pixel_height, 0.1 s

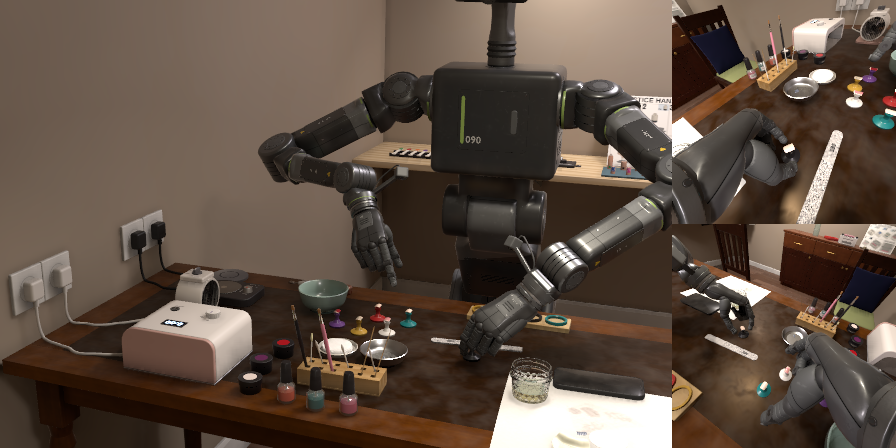R 123 547 1549, 44 89 -8, -18 0 -98, 69, tips 15 -12 123, 16 101 125, 6 44 74, -10 40 66, -21 39 59. L 263 636 1382, -26 89 37, 82 0 57, 19, tips 15 -23 125, 15 -71 126, 7 -43 74, -10 -41 66, -21 -39 60. Base. Camera 662, 0 28 96, 100 0 0

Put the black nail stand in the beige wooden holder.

R394271115500500500499t500500500i500503499m500500500r500500500l500500500 L472348021500500500500t500500500i500500500m500500500r500500499l499500499 B500500500
